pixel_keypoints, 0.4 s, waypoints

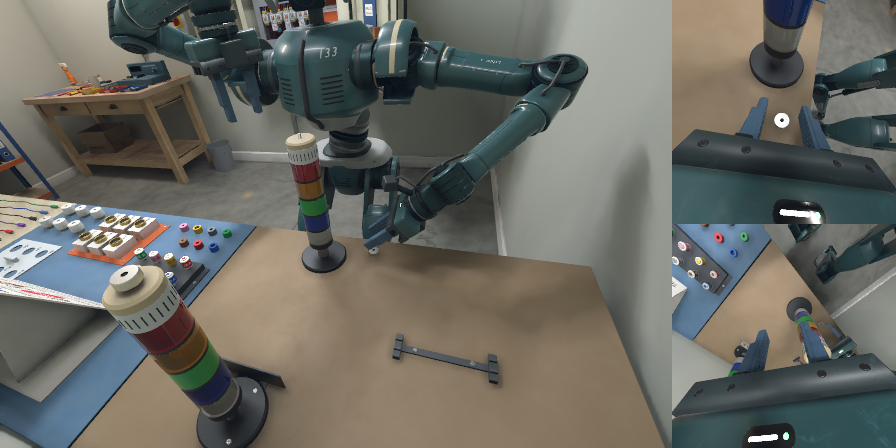R -172 -212 565, 14 79 60, 75 -48 46, 44. L 82 27 682, -62 48 62, 28 -61 74, 44. Base. Camera 500, -13 -79 -60

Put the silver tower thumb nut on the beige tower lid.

R384219500392338500422322500 L577493536539517532534544534 B500500500
